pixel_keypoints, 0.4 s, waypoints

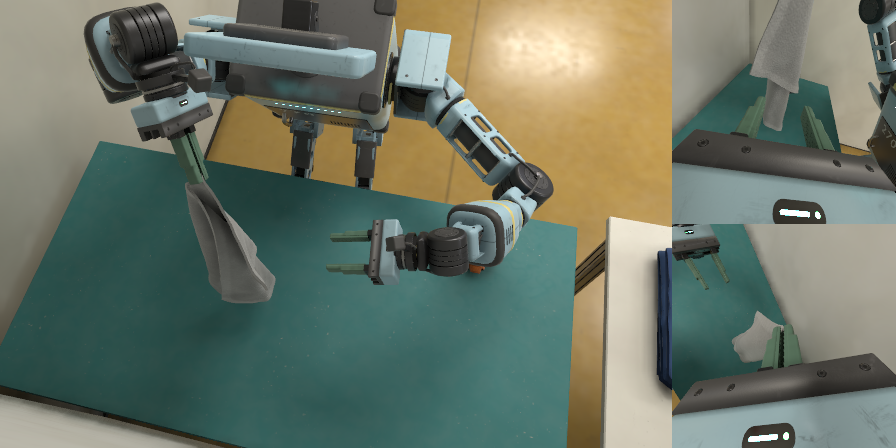R -210 -75 812, 25 90 36, -40 44 -81, 3. L -1 54 1008, -95 3 31, 11 -90 42, 50. Base. Camera 2106, -4 -42 -91

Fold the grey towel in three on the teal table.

R332309500365422497357428502 L561539500501516500496567500
